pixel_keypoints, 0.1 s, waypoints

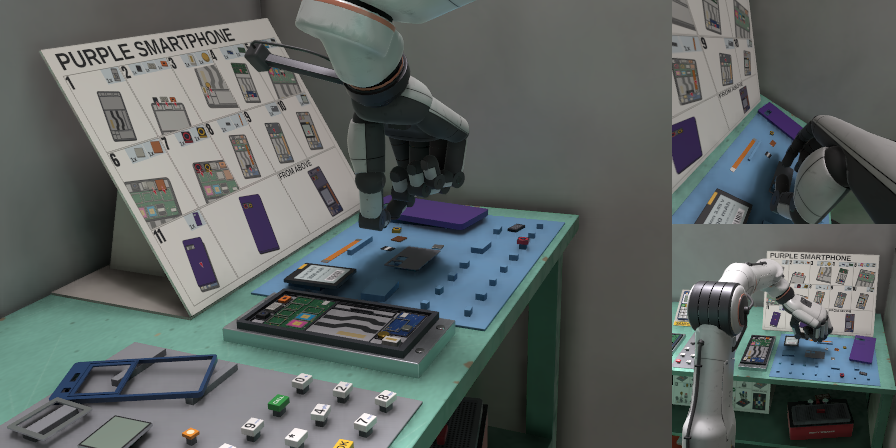R 63 0 930, 1 93 36, 49 -32 81, 4, tips 24 48 155, 25 85 157, 9 62 105, -14 57 94, -30 55 85. Base. Camera 1098, -5 -95 -30

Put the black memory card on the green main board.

R557352534547499540560491536t500500500i500500500m500500500r500500500l500500500 B500500500
